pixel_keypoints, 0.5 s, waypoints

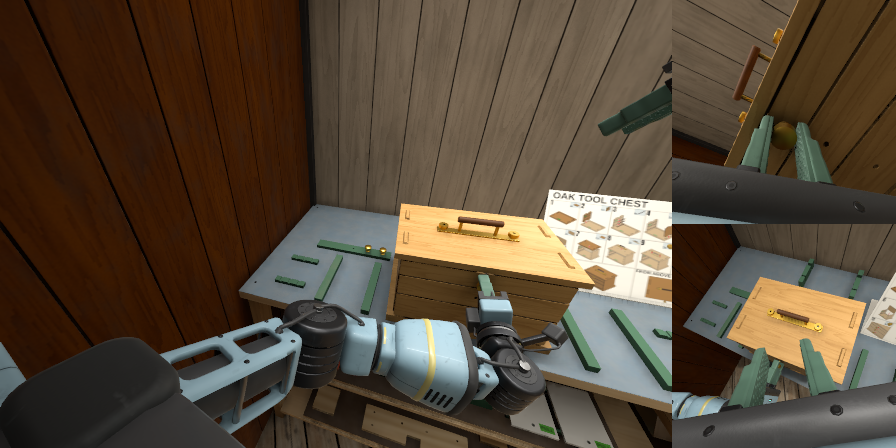R 401 -139 368, -21 28 94, 95 -16 26, 34. L 322 135 573, 28 -50 82, 23 86 45, 24. Base. Head 30 31. Camera 599, 0 -86 -51

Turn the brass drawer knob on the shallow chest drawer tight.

R896232502 L657659505641594496649587511 B500500500 E499500
